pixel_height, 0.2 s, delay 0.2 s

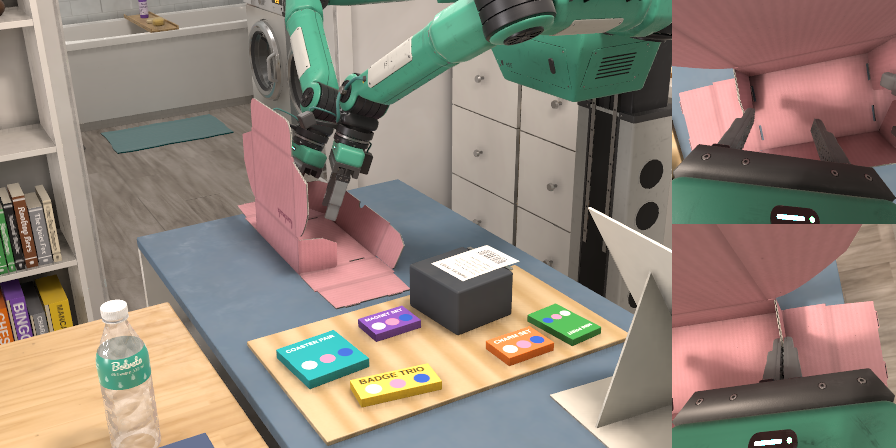R -134 625 1589, -43 88 -20, -43 0 90, 2. L -38 583 1446, -34 93 -12, -7 10 99, 75. Base. Camera 676, -2 39 92, 100 5 0

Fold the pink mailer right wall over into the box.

R283205041502500498498 L343204100487553489516 B500500500
